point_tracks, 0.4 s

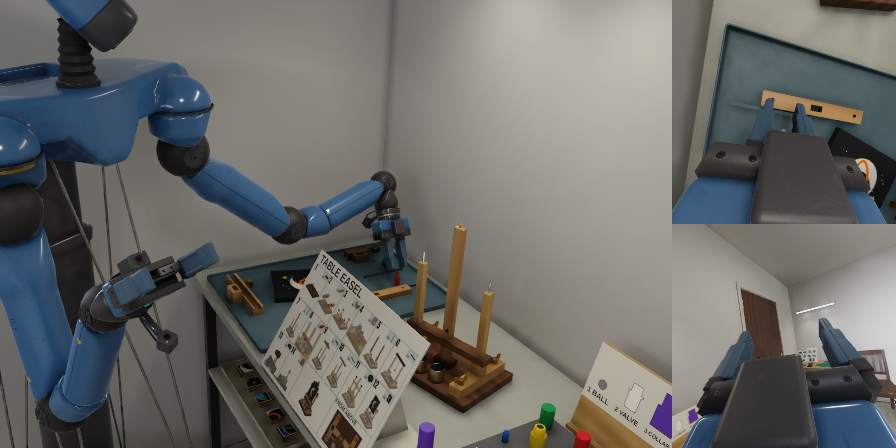R -206 56 914, 64 -32 -70, -64 28 -72, 94. L 167 110 1919, 17 98 -10, -86 9 -50, 29. Base. Camera 943, 3 -92 -40
0: (135.7, 289.6, 0.998)
1: (210.3, 252.4, 0.955)
2: (140.3, 281.3, 0.873)
10: (388.4, 220.2, 1.931)
11: (388.6, 264.4, 1.907)
12: (403.4, 262.1, 1.931)
base: (0.000, 0.000, 0.000)

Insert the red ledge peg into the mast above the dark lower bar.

0: (135.8, 289.9, 0.997)
1: (210.3, 252.8, 0.955)
2: (140.3, 281.8, 0.873)
10: (387.0, 218.1, 1.975)
11: (387.6, 260.8, 1.943)
12: (403.7, 258.5, 1.960)
